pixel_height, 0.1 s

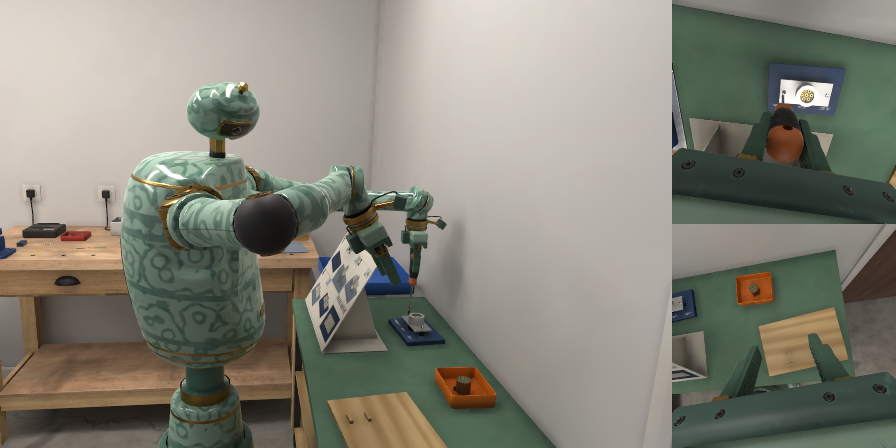R 121 333 1057, 47 88 11, 23 0 -97, 59. L 264 483 1618, 2 100 1, 7 1 -100, 32. Base. Camera 686, 1 21 98, 100 -4 0

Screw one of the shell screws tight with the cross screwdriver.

R388273353 L413265204499445499468 B500500500
